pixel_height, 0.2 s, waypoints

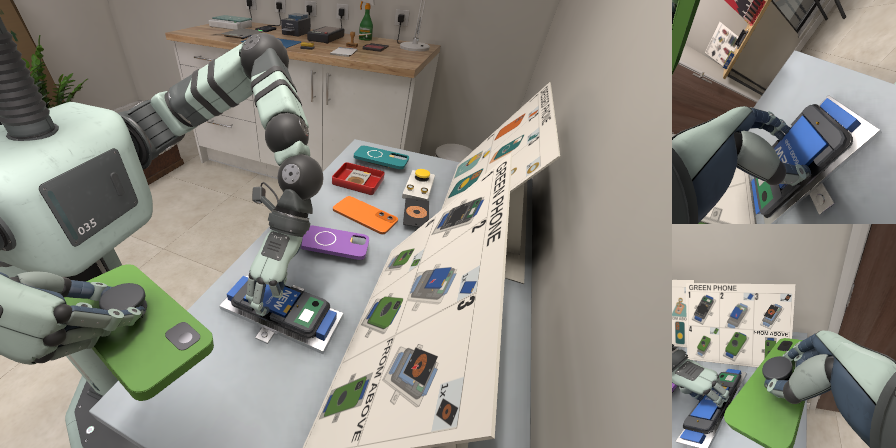R -196 273 211, 45 65 61, 81 -1 -59, 11, tips 13 23 103, 13 57 105, 5 38 52, -9 36 46. L -94 455 377, 1 100 -1, 40 1 92, 47, tips 12 -8 104, 20 -68 105, 6 -68 105, -9 -35 47. Base. Camera 497, 2 62 78, 100 -3 0

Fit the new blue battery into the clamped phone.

R122302224500500500489t502516496i504477491m500500500r500500500 L270295037500500500485t501484499i500507500m500507499r500500500 B500500500
